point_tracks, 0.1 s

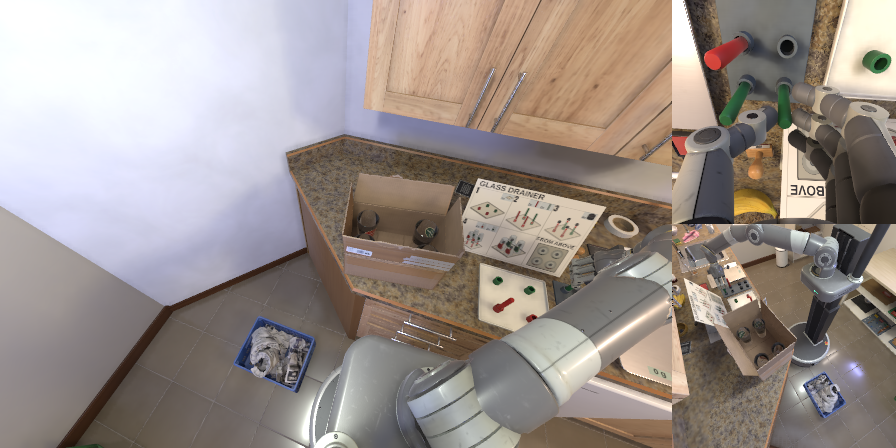R 866 195 883, 4 51 86, -95 -26 19, 13, tips 0 -19 175, 30 17 178, 0 18 178, -30 17 177. Base. Camera 1849, 0 -59 -81
0: (615.1, 266.4, 0.780)
1: (589.2, 280.4, 0.880)
2: (578.2, 277.5, 0.886)
3: (0.000, -0.019, 0.175)
4: (0.030, 0.017, 0.178)
5: (0.000, 0.018, 0.178)
6: (-0.030, 0.017, 0.177)
base: (0.000, 0.000, 0.000)

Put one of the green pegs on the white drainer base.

0: (617.1, 265.3, 0.775)
1: (590.2, 279.4, 0.875)
2: (580.4, 276.9, 0.881)
3: (0.000, -0.017, 0.175)
5: (0.000, 0.016, 0.177)
